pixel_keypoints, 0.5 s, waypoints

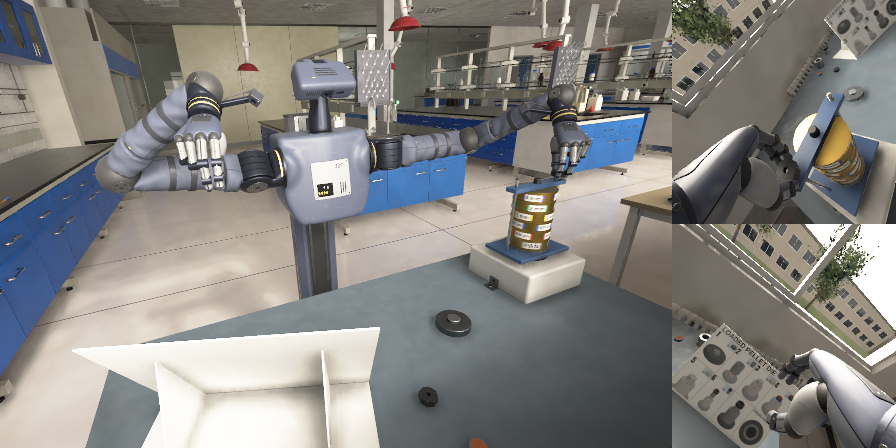R -218 -75 608, 10 99 12, 17 10 -98, 46, tips 15 16 125, 24 78 126, 6 78 125, -10 40 66, -22 39 60. L 630 -149 938, 5 94 35, 17 -35 92, 24, tips 16 -26 124, 24 -65 125, 5 -65 126, -10 -43 56, -22 -42 51. Base. Camera 574, -5 -93 -38

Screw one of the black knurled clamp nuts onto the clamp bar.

R371338501384438505378437496t500500500i500500500m500500500r500500500l500500500 L730354490718418495726424487t500502500i500498500m500499500r500500500l501501501 B500500500
